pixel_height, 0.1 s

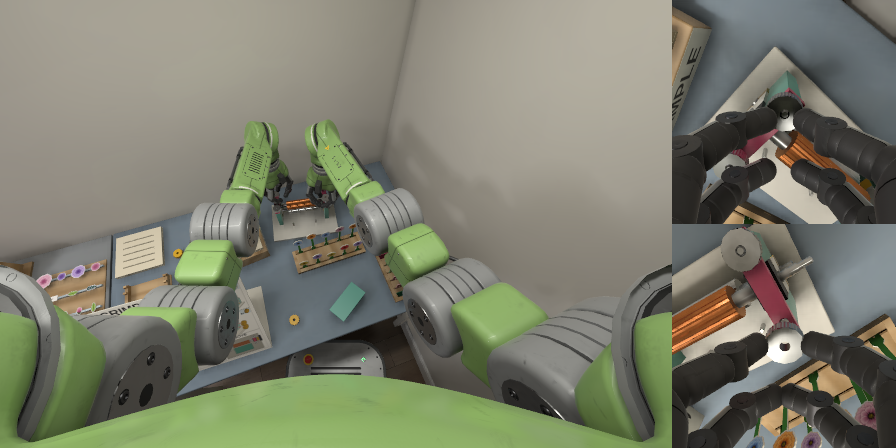R -40 751 485, -4 100 -6, 96 2 -30, 18, tips 18 -16 146, 18 18 146, -18 4 145, -18 -7 145. L -191 769 521, -1 100 1, 62 0 78, 9, tips 19 13 146, 18 -12 147, -18 -12 146, -18 13 146. Base. Head 0 62. Camera 895, 0 88 47, 100 0 0

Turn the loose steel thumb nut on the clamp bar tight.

R322199143500500500485t500509497i504487496m500487494r500512494 L277194125500516499504t500500500i500496502m500500500r500500500 B500500500
